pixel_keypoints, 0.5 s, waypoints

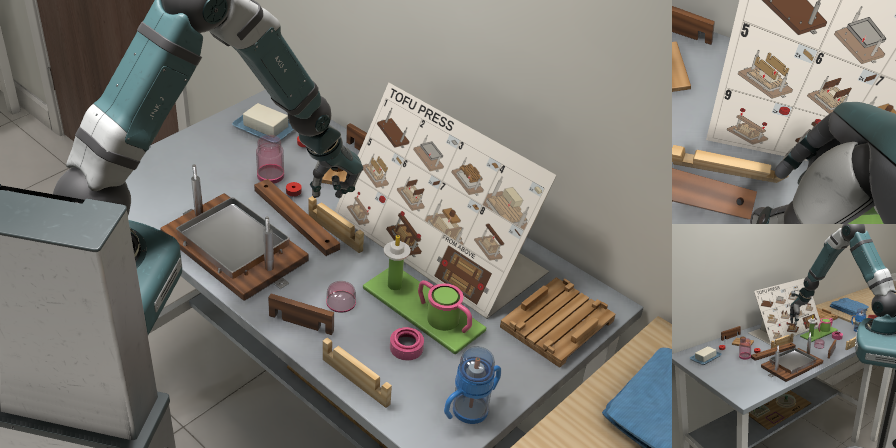R -13 -63 1908, -32 67 67, 91 1 42, 19, tips 15 23 125, 15 70 126, 6 43 74. Base. Camera 2137, 1 -76 -65

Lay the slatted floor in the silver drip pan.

R604399433578448452594456444t500505500i500496500m500501500 B500500500
